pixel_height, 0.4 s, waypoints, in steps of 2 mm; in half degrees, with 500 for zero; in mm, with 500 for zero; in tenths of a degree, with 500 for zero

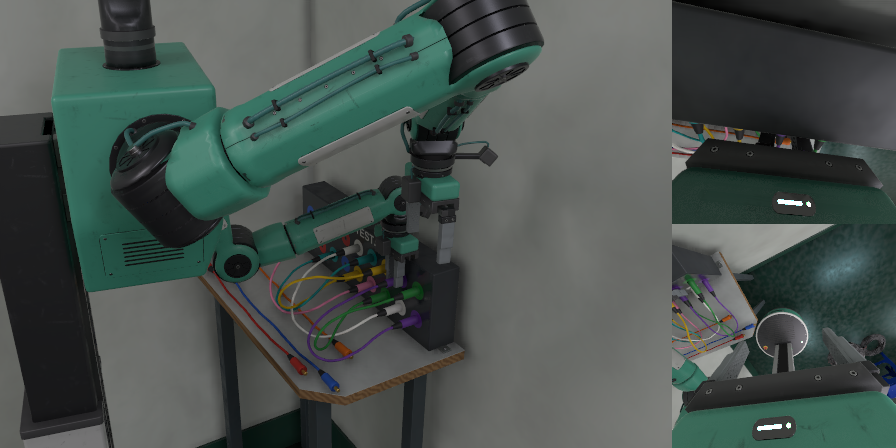R 151 518 1049, 0 100 0, 31 0 -95, 110. L 133 798 1412, 0 100 1, 50 1 -87, 20. Base. Camera 1738, 0 42 91, 100 0 0

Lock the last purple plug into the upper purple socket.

R426239610 L393278470500500500515 B500500500
